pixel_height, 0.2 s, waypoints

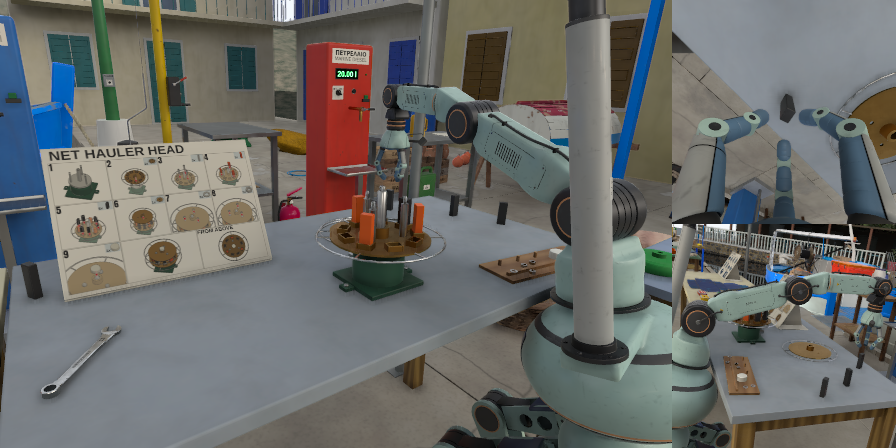R 194 287 1399, 0 100 -1, -56 -1 -83, 40, tips 0 -28 146, 24 14 146, -24 14 147. Base. Camera 403, 1 31 95, 100 -2 0

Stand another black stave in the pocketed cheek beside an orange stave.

R391176111501501501501t500501500i500500500m500500500 B500500500
